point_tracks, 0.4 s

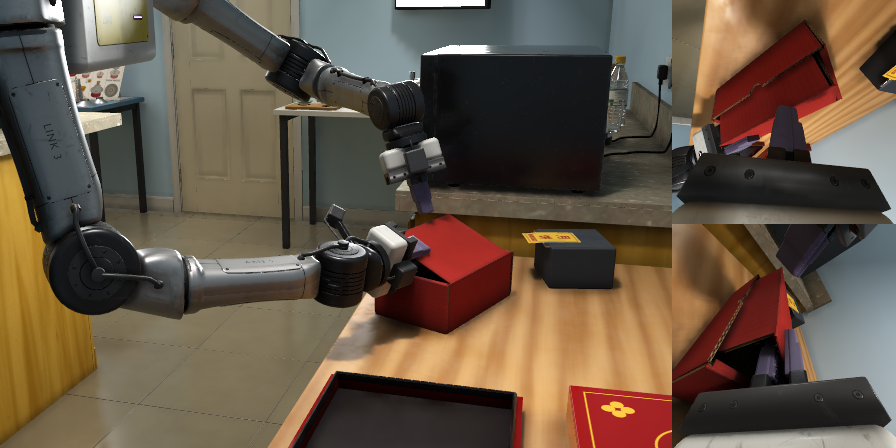R 121 41 1142, 67 -16 72, 30 -83 -46, 7. L 147 -30 1235, 28 96 4, 96 -28 7, 0. Base. Camera 453, 0 -96 -27
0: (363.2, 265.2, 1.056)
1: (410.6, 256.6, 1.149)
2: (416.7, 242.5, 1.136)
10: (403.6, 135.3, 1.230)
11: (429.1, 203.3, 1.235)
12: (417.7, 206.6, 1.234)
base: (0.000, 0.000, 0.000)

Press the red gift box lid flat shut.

0: (363.2, 265.8, 1.055)
1: (410.9, 256.3, 1.147)
2: (416.4, 243.4, 1.136)
10: (429.5, 142.5, 1.200)
11: (450.0, 213.5, 1.213)
12: (437.9, 216.2, 1.212)
